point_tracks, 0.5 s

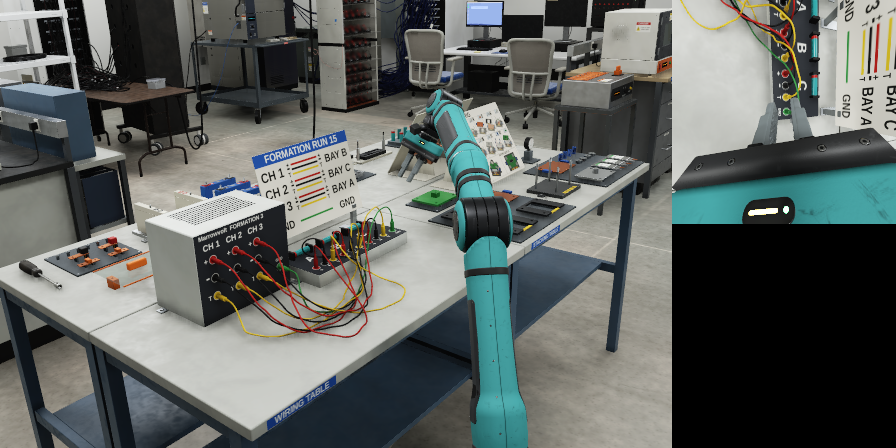R 203 -141 1943, -47 86 20, -80 -51 31, 20. Camera 795, -5 -94 -35
0: (425.2, 138.2, 1.919)
1: (410.6, 178.0, 1.937)
2: (399.2, 171.4, 1.949)

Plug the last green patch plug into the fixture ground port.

0: (423.9, 135.2, 1.790)
1: (416.0, 178.6, 1.854)
2: (385.0, 163.9, 1.822)
